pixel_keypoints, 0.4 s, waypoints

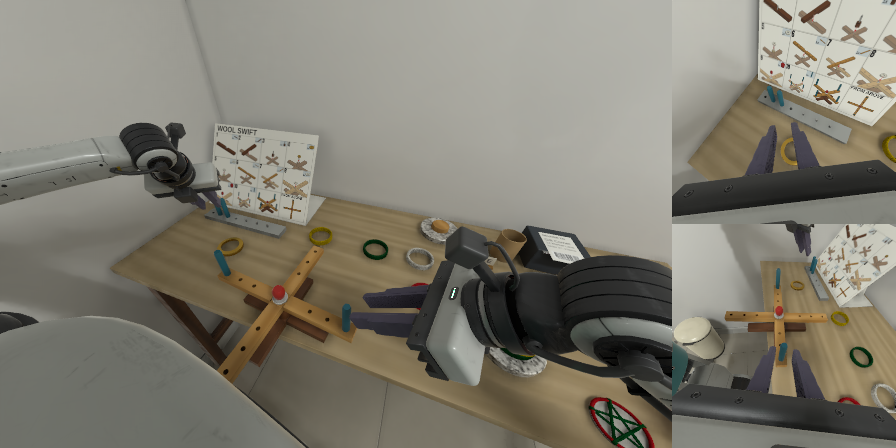R 48 135 352, -59 29 76, 57 -52 64, 30. L -346 -57 613, -16 26 95, 96 -17 21, 27. Base. Head 31 39. Camera 498, 0 -78 -63

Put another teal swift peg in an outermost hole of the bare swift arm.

R599627501520646501536609501 L379428657387452621371460600 B500500500 E497501
